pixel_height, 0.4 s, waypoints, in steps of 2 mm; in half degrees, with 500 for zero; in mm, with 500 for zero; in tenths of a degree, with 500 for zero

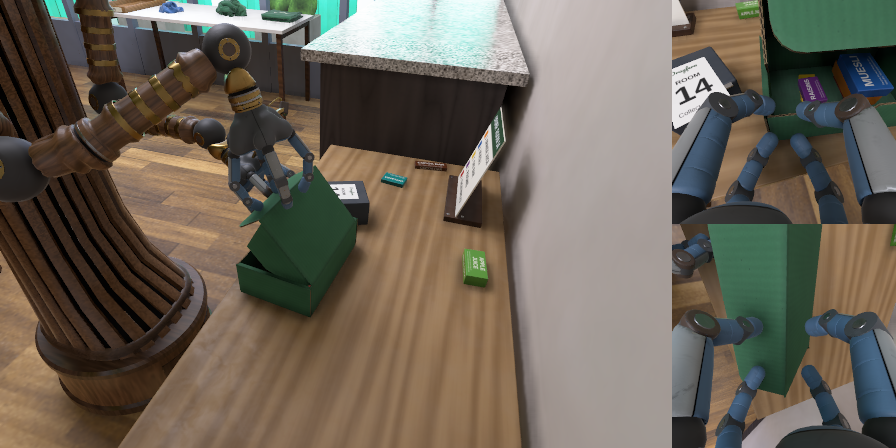R -99 443 686, 29 95 -14, 34 -24 -91, 75, tips 0 -48 179, 47 0 179, 0 47 179, -51 0 180. L -109 591 847, 74 50 -44, -5 -61 -79, 39, tips 0 34 179, 35 7 179, 0 -24 177, -25 0 176. Base. Camera 1465, 2 60 80, 100 -3 0

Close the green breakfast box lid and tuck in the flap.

R280209490499500496501t500500500i500500500m500500500r504499499 L285210431502500503484t500493497i489493496m500502499r501500499 B500500500
